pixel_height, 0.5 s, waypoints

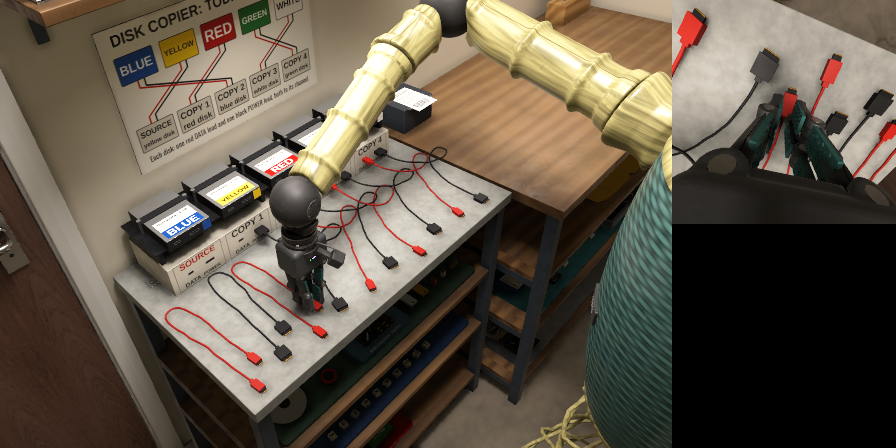R -115 833 760, -1 100 -1, -68 -1 -73, 14. Camera 861, -5 65 76, 100 7 0

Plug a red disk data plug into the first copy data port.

R298274069500560499486
